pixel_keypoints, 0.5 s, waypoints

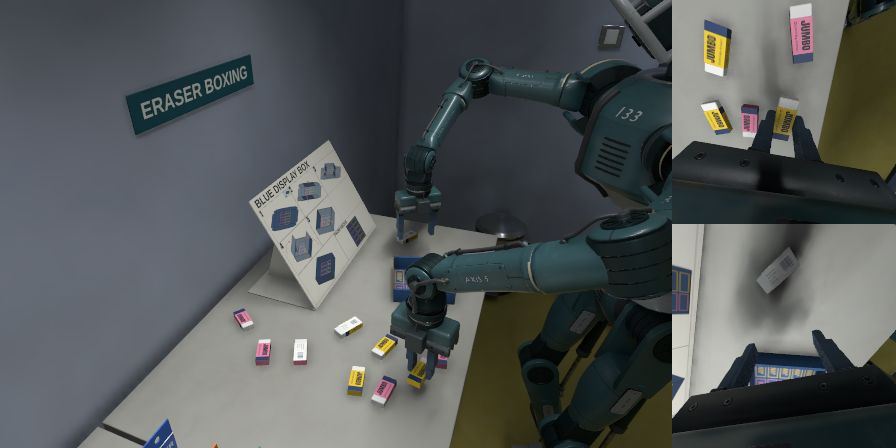R 216 22 1255, 3 87 49, 98 -13 17, 76. L 158 266 862, 3 87 49, 83 26 -50, 25. Base. Camera 728, -3 -87 -50

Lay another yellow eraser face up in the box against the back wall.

R572441569557506552583489579 L596569611594650600589631609 B500500500
